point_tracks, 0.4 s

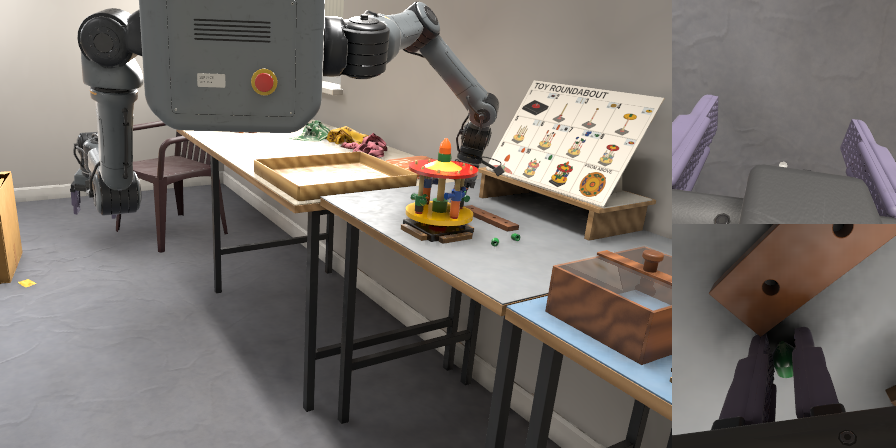R 338 -49 1685, -21 92 32, -4 32 -95, 18. L -695 -38 1718, -16 85 50, 99 12 13, 94. Base. Camera 1300, 4 -95 -32
0: (466.1, 165.5, 1.647)
1: (453.1, 203.9, 1.703)
2: (455.1, 207.8, 1.667)
10: (93.1, 173.0, 1.658)
11: (115.1, 212.2, 1.726)
12: (74.3, 207.5, 1.711)
base: (0.000, 0.000, 0.000)

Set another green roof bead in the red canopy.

0: (466.4, 159.8, 1.642)
1: (454.1, 199.5, 1.689)
2: (455.1, 201.5, 1.670)
